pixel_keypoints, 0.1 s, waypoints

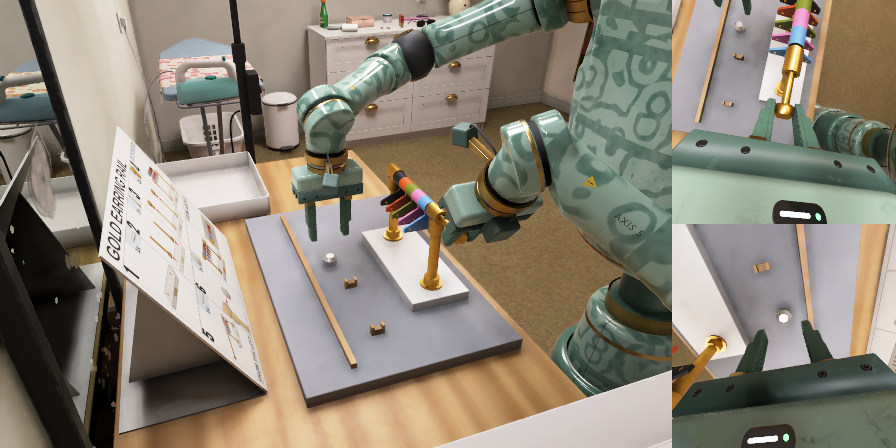R -13 11 877, 2 86 51, -95 18 -26, 47. L 174 15 702, -16 42 89, 95 -17 26, 24. Base. Camera 1387, -2 -86 -51

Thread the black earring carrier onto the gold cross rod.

R490414501510503501474513501 L659453503632509502610515506 B500500500
